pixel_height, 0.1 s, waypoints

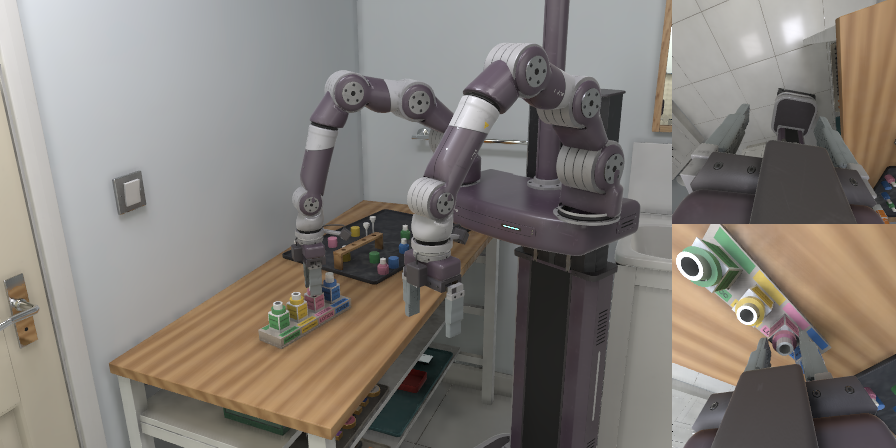R -90 651 1431, 0 100 0, -29 0 96, 42. L 146 530 1006, 0 100 0, -58 0 82, 94. Base. Camera 742, -2 32 95, 100 5 0

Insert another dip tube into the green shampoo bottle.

R313269131 L431317212500500500500 B500500500
